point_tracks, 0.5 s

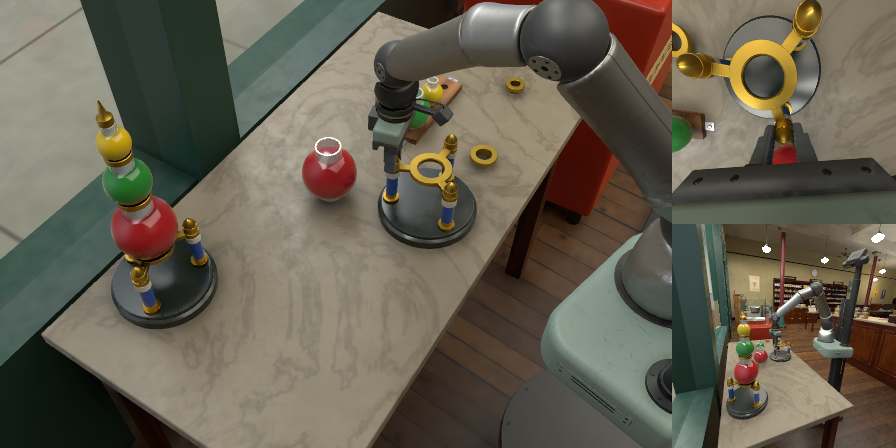R 106 -118 1329, 3 64 77, -35 73 -59, 24. Base. Camera 1085, -3 -64 -77
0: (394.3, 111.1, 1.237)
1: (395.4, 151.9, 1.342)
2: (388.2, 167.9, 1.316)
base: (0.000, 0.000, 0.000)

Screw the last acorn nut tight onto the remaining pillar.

0: (394.3, 110.2, 1.235)
1: (396.7, 148.5, 1.345)
2: (387.0, 169.9, 1.310)
